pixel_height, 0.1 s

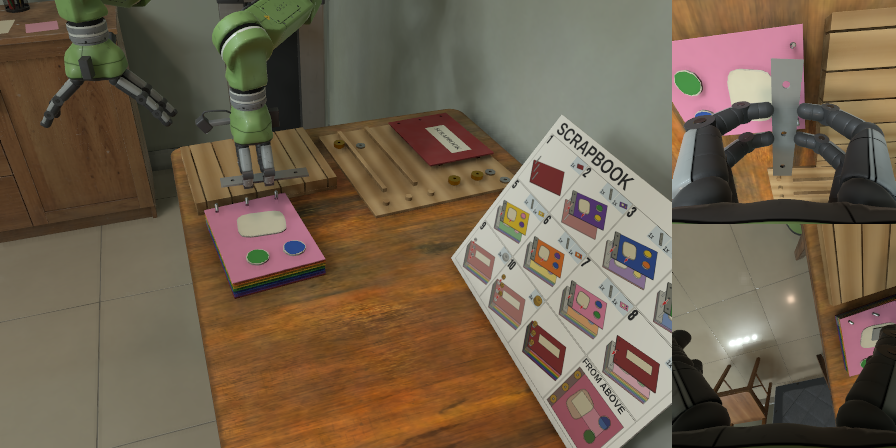R -394 453 913, 0 100 0, 100 0 4, 126, tips 18 -100 127, 18 103 129, -18 101 129, -18 -103 128. L -147 554 892, 0 100 0, -25 0 97, 22, tips 18 20 130, 18 -18 130, -18 -18 131, -18 19 131. Base. Camera 654, 0 59 81, 100 0 0

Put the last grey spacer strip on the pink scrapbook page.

R111124201t500499499i500500500m500501500r500500500 L251183090500497500485t500497498i500508496m500508496r500490495 B500500500
